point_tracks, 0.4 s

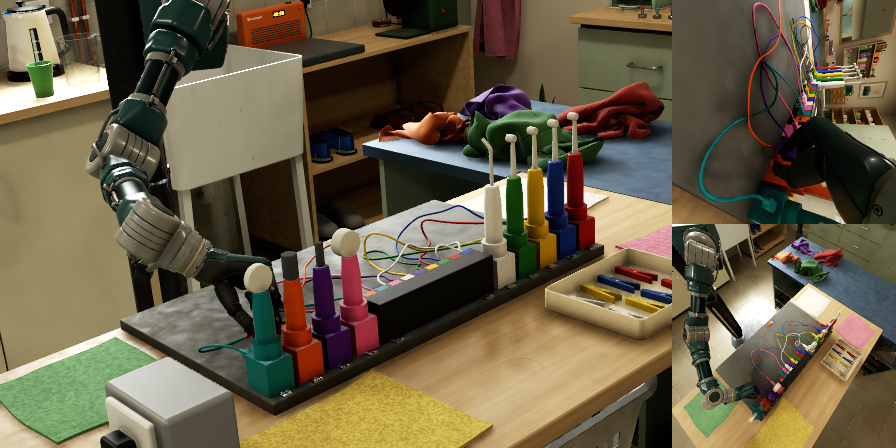R -97 152 1509, 48 85 -19, 74 -28 61, 1, tips 16 36 125, 16 59 125, 7 45 63, -10 43 55, -22 42 51. Base. Camera 710, -8 -94 -34
0: (228.0, 257.0, 1.532)
1: (261.3, 331.9, 1.502)
2: (272.9, 326.7, 1.515)
3: (0.016, 0.036, 0.125)
4: (0.016, 0.059, 0.125)
5: (0.007, 0.045, 0.063)
6: (-0.010, 0.043, 0.055)
7: (-0.022, 0.042, 0.051)
base: (0.000, 0.000, 0.000)

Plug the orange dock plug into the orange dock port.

0: (227.6, 258.2, 1.526)
1: (263.5, 332.5, 1.499)
2: (274.3, 327.3, 1.512)
3: (0.016, 0.045, 0.122)
4: (0.017, 0.050, 0.122)
5: (0.007, 0.044, 0.064)
6: (-0.010, 0.044, 0.055)
7: (-0.021, 0.041, 0.051)
